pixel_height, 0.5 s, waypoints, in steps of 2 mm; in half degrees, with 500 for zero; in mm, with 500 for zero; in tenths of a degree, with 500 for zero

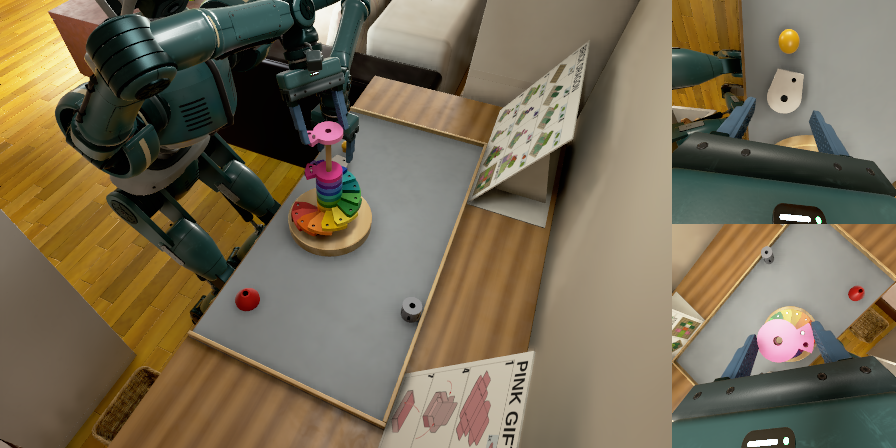R -25 527 657, 24 88 -40, -86 0 -51, 74. L -7 755 854, 0 100 0, 86 0 -52, 76. Base. Camera 1564, 0 78 63, 100 1 0

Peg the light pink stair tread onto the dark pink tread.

R323135511500500500491 L334151405 B500500500
